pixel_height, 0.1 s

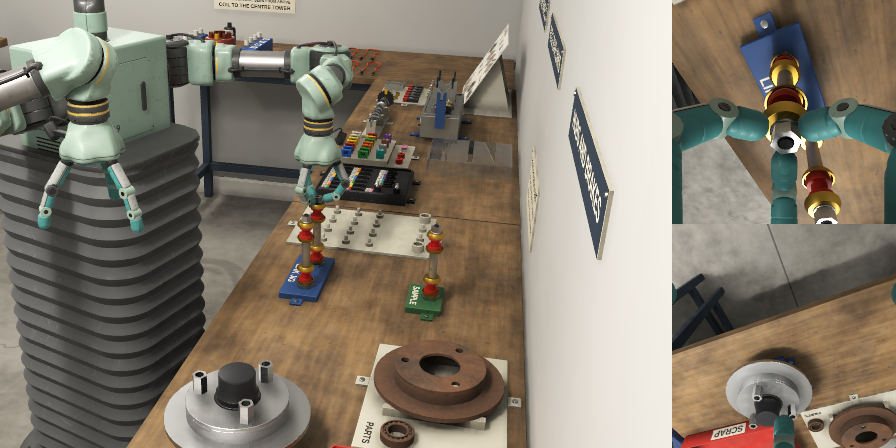R -356 493 1136, 0 100 0, 88 0 47, 142, tips 0 -82 147, 71 41 147, -71 41 147. L -21 624 1523, 0 100 0, 100 0 -4, 23, tips 0 19 133, 17 -10 133, -17 -10 133. Base. Camera 776, 1 40 91, 100 -3 0

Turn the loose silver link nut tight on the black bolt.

R098211284 L316201152500427500501t500500500i500501500m500500500 B500500500
